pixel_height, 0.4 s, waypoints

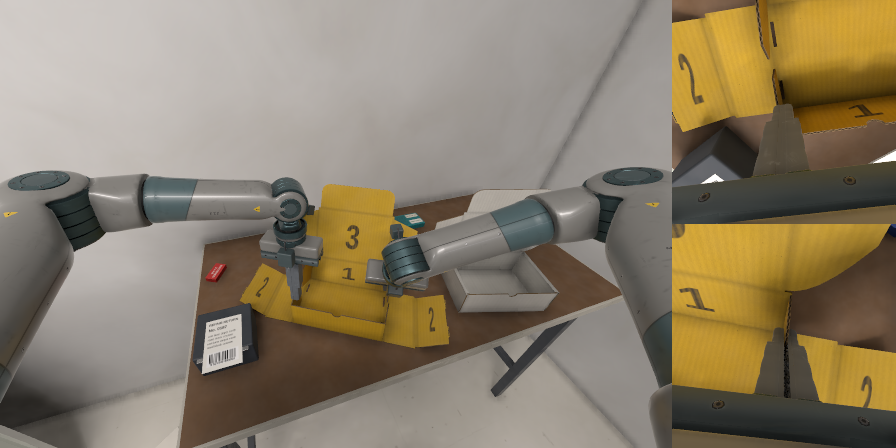R 141 563 452, 7 87 48, 98 2 -17, 2. L -98 530 405, -2 100 -9, 98 0 -22, 0. Base. Camera 615, 0 61 79, 100 0 0

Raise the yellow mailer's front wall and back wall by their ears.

R386291044535500493498 L295294080500499500500 B500500500
